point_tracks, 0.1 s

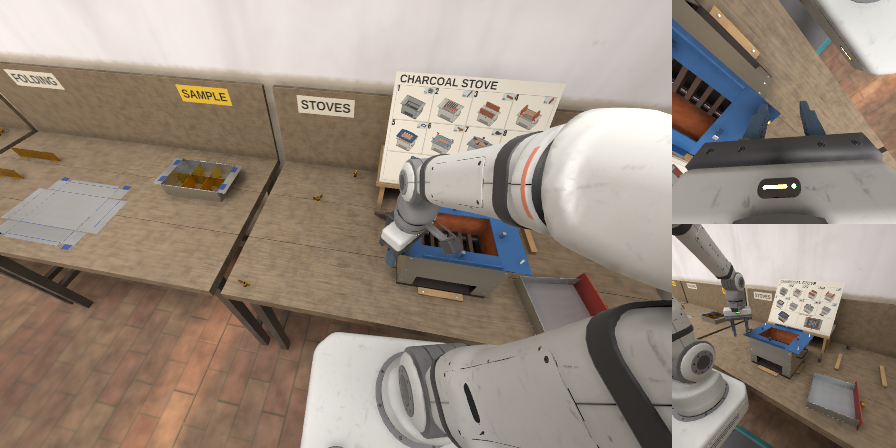R 143 70 579, 0 62 78, -76 51 -40, 44. Base. Camera 674, 0 -62 -78
0: (409.7, 220.8, 0.485)
1: (406.6, 246.0, 0.592)
2: (388.0, 261.7, 0.566)
base: (0.000, 0.000, 0.000)

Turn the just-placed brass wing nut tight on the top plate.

0: (397.3, 213.1, 0.497)
1: (396.3, 239.5, 0.604)
2: (377.7, 254.3, 0.578)
